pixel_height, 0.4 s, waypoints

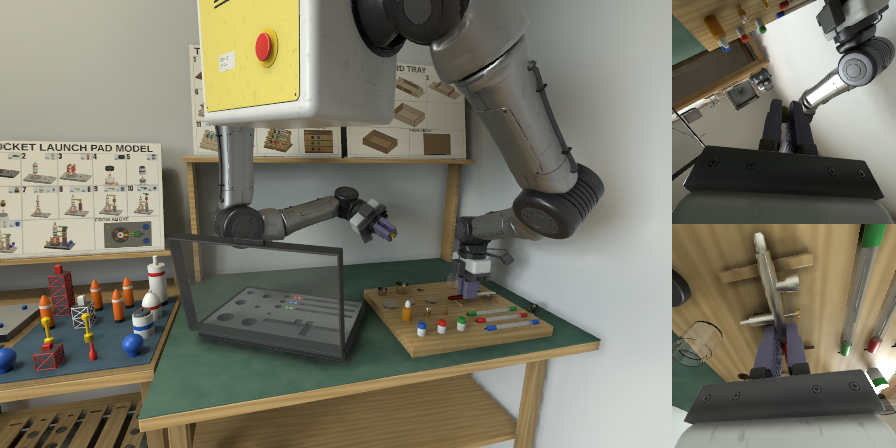R 362 375 857, 0 100 0, 26 0 -96, 11. L 146 217 874, 66 35 -66, 69 -62 37, 10. Base. Camera 422, 0 22 98, 100 -2 0

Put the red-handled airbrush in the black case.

R468273101511461496489 L389232205500500500490 B500500500
